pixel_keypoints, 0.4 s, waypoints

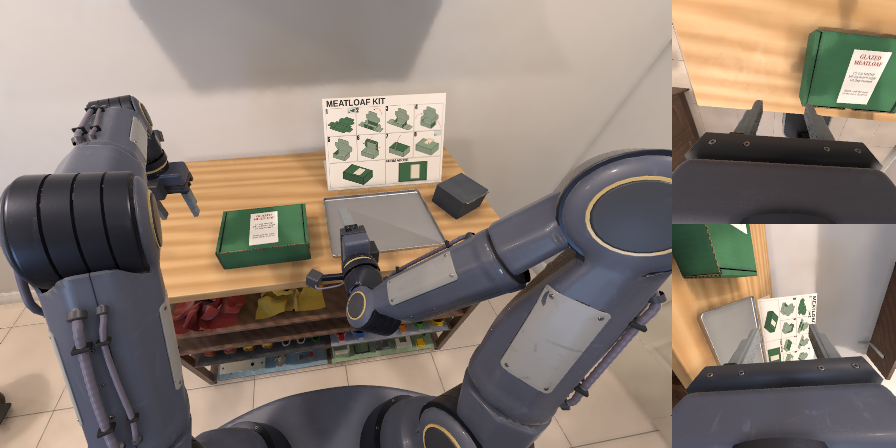R 18 5 599, -19 -59 78, -4 -79 -61, 70. L -362 -28 617, 0 66 75, 99 -11 10, 60. Base. Head -8 47. Camera 623, 0 -68 -73

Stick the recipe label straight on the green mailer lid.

done
